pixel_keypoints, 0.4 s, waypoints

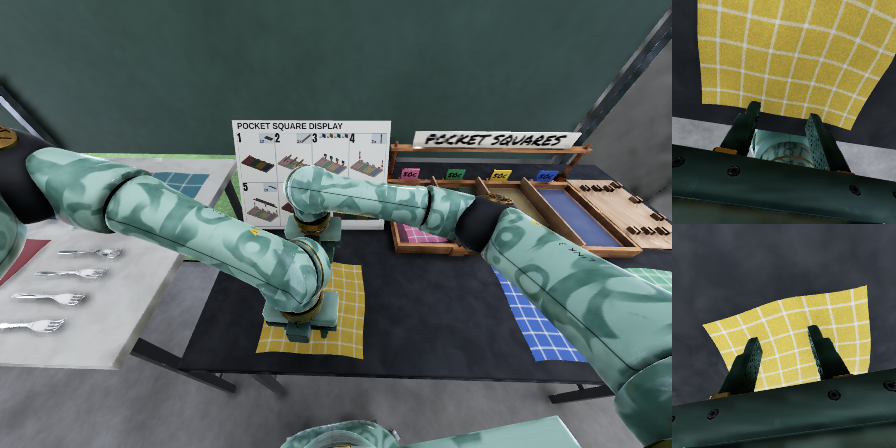R -44 80 545, 1 67 74, 100 4 -5, 50. L -53 202 433, 0 68 73, 100 6 -5, 50. Base. Head -8 47. Camera 1316, 0 -68 -73

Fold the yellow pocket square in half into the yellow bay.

R480522576469564564496566564 L469634596491670578458665578 B500500500 E500500
